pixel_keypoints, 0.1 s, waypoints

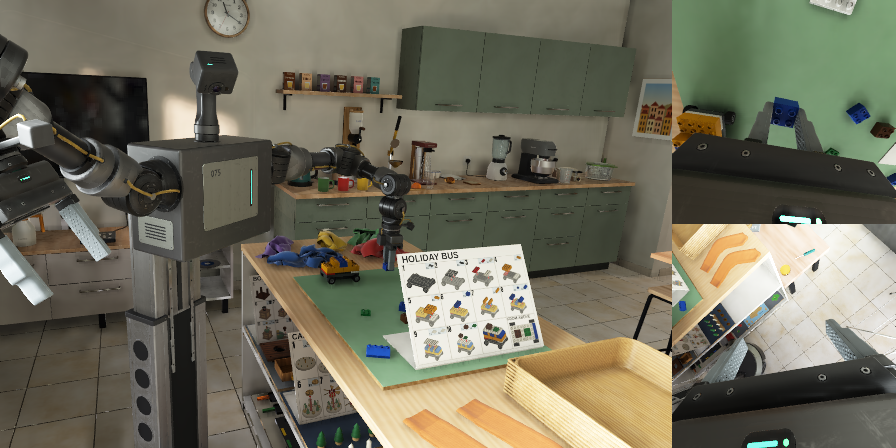R -302 50 580, 52 83 22, -8 31 -95, 110. L 186 143 1797, -4 97 26, 31 26 -92, 30. Base. Camera 702, 5 -97 -26

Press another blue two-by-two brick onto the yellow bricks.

R167432499 L531507500530557507528554492 B500500500
